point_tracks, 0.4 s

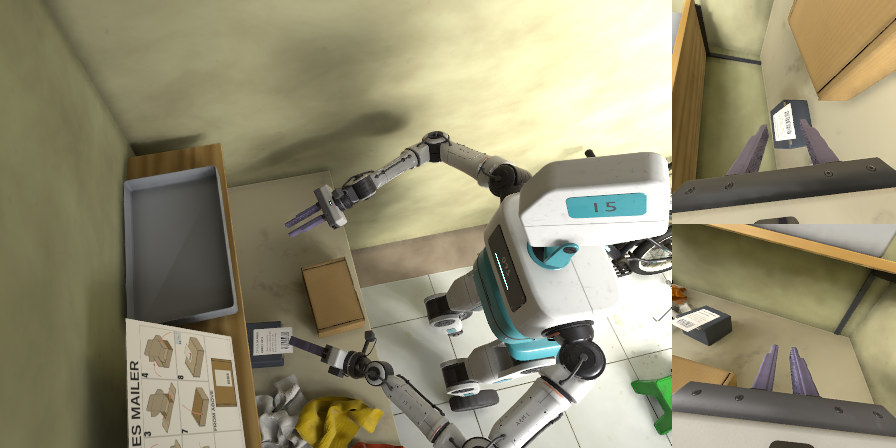R -138 15 1450, -86 48 19, -39 -84 37, 22. L -102 342 1341, -83 -16 54, 45 39 80, 59. Base. Camera 2235, 2 -47 -88
0: (323.4, 209.2, 1.427)
1: (292.8, 233.8, 1.442)
2: (288.0, 222.3, 1.457)
10: (333.8, 355.7, 1.276)
11: (306.1, 345.1, 1.373)
12: (292.0, 340.1, 1.309)
base: (0.000, 0.000, 0.000)

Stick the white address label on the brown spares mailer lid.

0: (323.5, 209.2, 1.426)
1: (292.9, 233.8, 1.442)
2: (288.1, 222.3, 1.457)
10: (322.5, 351.0, 1.298)
11: (295.9, 341.1, 1.394)
12: (281.6, 335.7, 1.331)
